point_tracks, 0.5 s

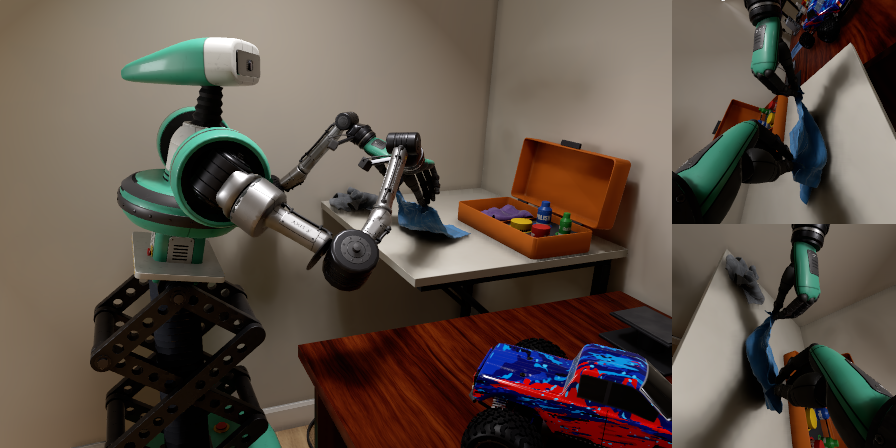R 217 -59 1419, 36 84 40, 11 -47 88, 0, tips 16 44 125, 21 58 126, 3 50 127, -13 47 122, -27 49 110. L 163 -110 1567, 34 84 41, -71 -5 70, 0, tips 16 -44 125, 21 -56 126, 4 -48 126, -13 -47 121, -28 -49 109. Base. Camera 498, 1 -95 -31
0: (406.3, 157.3, 1.371)
1: (421.0, 201.2, 1.410)
2: (420.9, 197.8, 1.428)
3: (0.016, 0.044, 0.125)
4: (0.021, 0.058, 0.126)
5: (0.003, 0.050, 0.127)
6: (-0.013, 0.047, 0.122)
7: (-0.027, 0.049, 0.110)
10: (380.1, 144.7, 1.518)
11: (390.7, 183.4, 1.574)
12: (396.3, 183.4, 1.560)
13: (0.016, -0.044, 0.125)
14: (0.021, -0.056, 0.126)
15: (0.004, -0.048, 0.126)
16: (-0.013, -0.047, 0.121)
17: (-0.028, -0.049, 0.109)
base: (0.000, 0.000, 0.000)

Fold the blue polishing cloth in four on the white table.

0: (400.5, 127.1, 1.339)
1: (420.8, 170.0, 1.382)
2: (421.5, 166.1, 1.398)
3: (0.016, 0.055, 0.121)
4: (0.021, 0.052, 0.124)
5: (0.004, 0.044, 0.124)
7: (-0.027, 0.049, 0.109)
10: (376.0, 116.6, 1.485)
11: (389.9, 156.0, 1.542)
12: (396.3, 154.7, 1.529)
13: (0.016, -0.055, 0.121)
14: (0.020, -0.048, 0.124)
15: (0.004, -0.044, 0.124)
16: (-0.013, -0.047, 0.122)
